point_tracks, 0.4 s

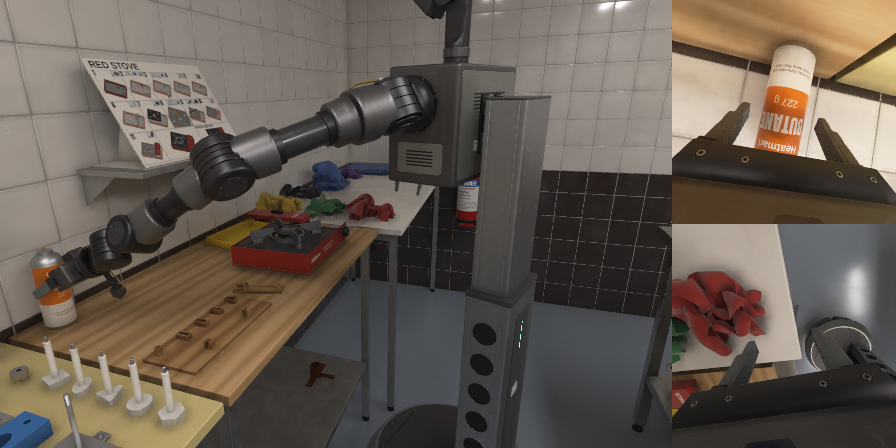R 285 -135 1685, -6 90 44, 93 20 -29, 76. L -633 138 972, -79 41 45, -36 29 -89, 91. Camera 513, -2 -95 -30
0: (410.6, 160.1, 1.632)
1: (394.7, 186.9, 1.699)
2: (418.4, 191.3, 1.671)
10: (87.4, 263.9, 0.918)
11: (35.9, 293.6, 0.923)
12: (81.2, 273.5, 1.022)

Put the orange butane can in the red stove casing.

0: (410.5, 160.1, 1.632)
1: (394.7, 186.9, 1.699)
2: (418.4, 191.3, 1.671)
10: (82.4, 268.3, 0.931)
11: (31.1, 297.4, 0.934)
12: (76.0, 277.1, 1.033)
